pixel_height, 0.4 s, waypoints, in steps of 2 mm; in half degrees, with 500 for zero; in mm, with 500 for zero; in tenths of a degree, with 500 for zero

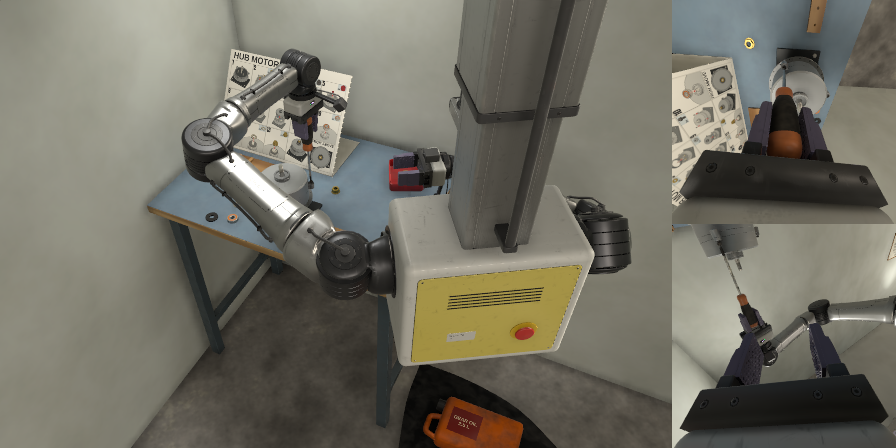R 122 914 1132, -99 0 -10, 10 0 -99, 56. L -112 848 1227, 0 100 0, -56 0 -83, 29. Base. Camera 1922, -3 69 72, 100 4 0

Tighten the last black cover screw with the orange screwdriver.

R399169504500500500500 L305131533500483500494 B500500500
